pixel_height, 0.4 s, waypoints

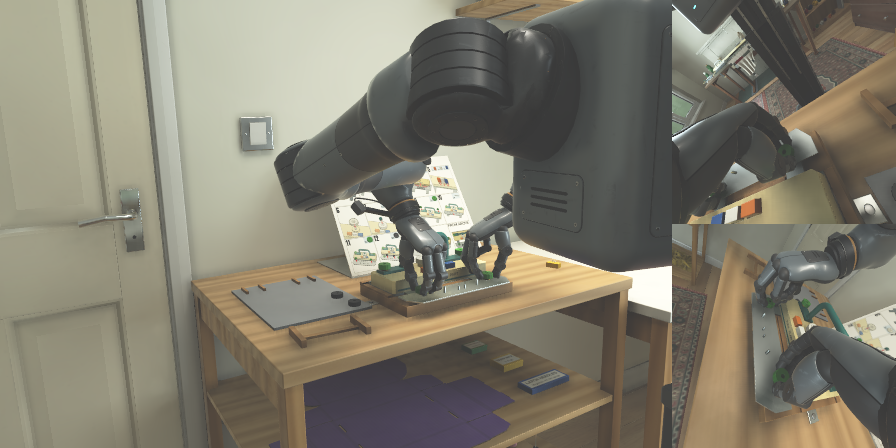R 305 308 1055, 1 100 0, -100 1 9, 17, tips 16 29 123, 25 63 124, 6 62 123, -13 42 57. L 152 307 975, -1 100 1, -58 -1 81, 16, tips 18 -31 123, 25 -64 124, 6 -64 124, -14 -42 57. Base. Camera 356, -1 18 98, 100 4 0

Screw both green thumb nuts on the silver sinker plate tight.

R487270048501488500501t500499500i500501500m500501500r500499500 L420284049500487500501t500501500i500499500m500499500r500500500 B500500500
